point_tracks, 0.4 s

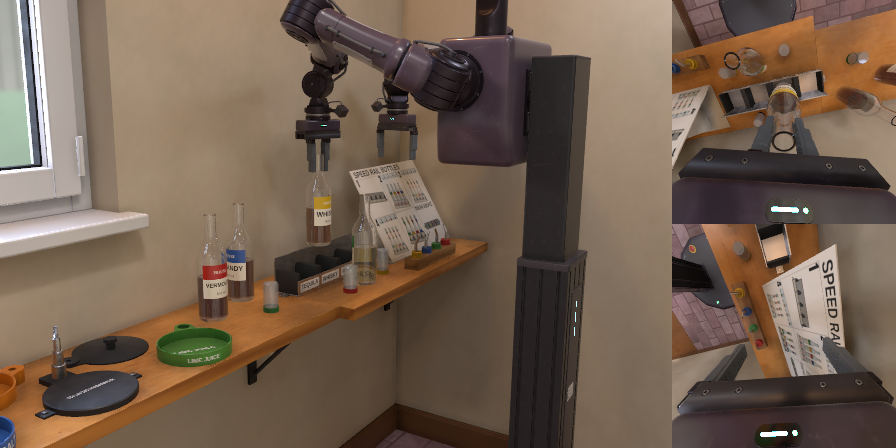R 183 -211 2017, 0 98 19, -73 -13 67, 110. L -45 -147 1715, 0 98 19, -78 12 -61, 29. Base. Camera 496, 0 -98 -19
0: (396.2, 113.3, 1.994)
1: (412.7, 154.8, 1.973)
2: (378.8, 152.1, 2.060)
10: (317.1, 118.9, 1.692)
11: (309.8, 166.7, 1.700)
12: (324.8, 165.4, 1.730)
base: (0.000, 0.000, 0.000)

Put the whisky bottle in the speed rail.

0: (396.1, 113.2, 1.993)
1: (412.6, 154.8, 1.972)
2: (378.7, 152.1, 2.059)
10: (316.8, 121.3, 1.694)
11: (313.9, 168.6, 1.712)
12: (320.1, 168.0, 1.724)
